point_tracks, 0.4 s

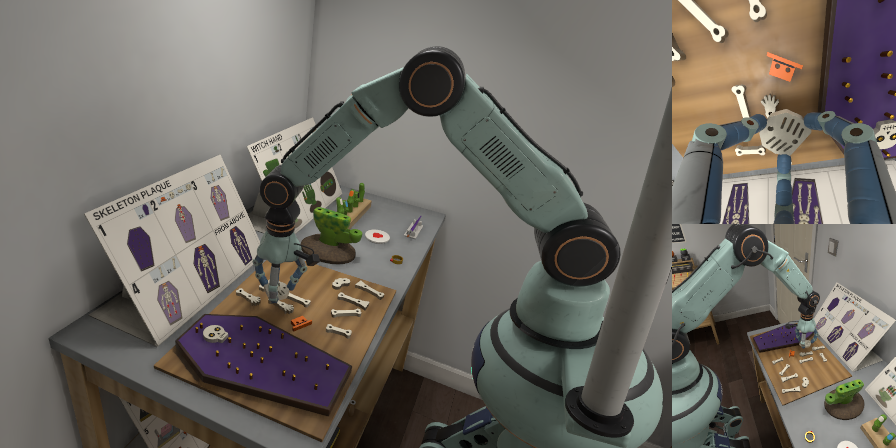R -132 144 1014, -10 87 48, -89 13 -43, 52, tips 0 -31 147, 29 17 146, -33 19 146. Base. Camera 695, 11 -88 -47
0: (278.7, 241.3, 0.957)
1: (291.4, 283.6, 1.030)
2: (261.1, 289.8, 0.999)
3: (0.000, -0.031, 0.147)
4: (0.029, 0.017, 0.146)
5: (-0.033, 0.019, 0.146)
base: (0.000, 0.000, 0.000)

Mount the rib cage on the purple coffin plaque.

0: (247.7, 269.1, 0.865)
1: (260.4, 319.9, 0.920)
2: (233.3, 315.0, 0.924)
3: (0.000, -0.021, 0.144)
4: (0.016, 0.010, 0.142)
5: (-0.019, 0.012, 0.143)
